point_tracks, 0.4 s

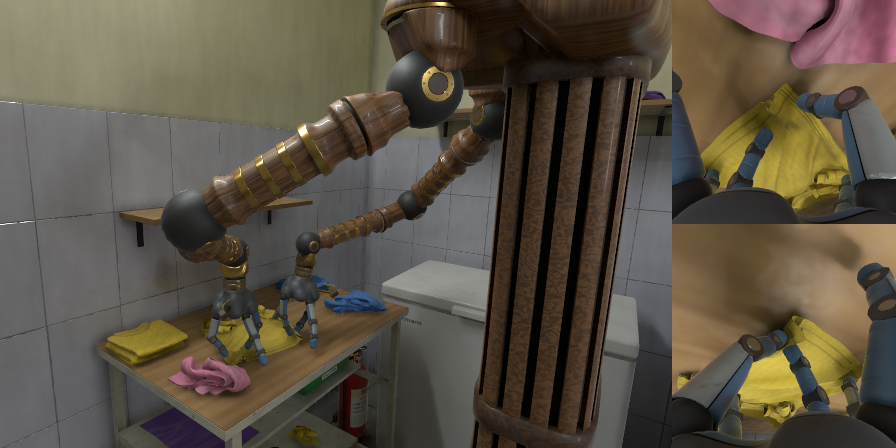R -136 341 1267, -17 98 6, -79 -10 -61, 0, tips 0 -9 181, 116 0 177, 0 10 180, -124 0 174. L -286 354 1133, -2 98 17, -74 10 -67, 52, tips 0 36 179, 146 0 158, 0 -35 179, -146 0 157. Base. Camera 592, 3 -98 -17
0: (299.0, 292.6, 1.260)
1: (295.4, 328.6, 1.273)
2: (290.1, 329.0, 1.261)
3: (0.000, -0.009, 0.181)
4: (0.116, 0.000, 0.177)
5: (0.000, 0.010, 0.180)
6: (-0.124, 0.000, 0.174)
10: (234.6, 306.5, 1.112)
11: (224.1, 350.0, 1.109)
12: (246.6, 342.2, 1.157)
13: (0.000, 0.036, 0.179)
14: (0.146, 0.000, 0.158)
15: (0.000, -0.035, 0.179)
16: (-0.146, 0.000, 0.157)
base: (0.000, 0.000, 0.000)

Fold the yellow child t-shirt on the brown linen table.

0: (299.0, 292.6, 1.260)
1: (295.4, 328.6, 1.274)
2: (290.2, 329.0, 1.261)
3: (0.000, 0.003, 0.175)
5: (0.000, -0.003, 0.173)
6: (-0.129, 0.000, 0.171)
10: (236.8, 307.6, 1.114)
11: (226.2, 350.9, 1.111)
12: (248.4, 343.1, 1.159)
15: (0.000, -0.036, 0.179)
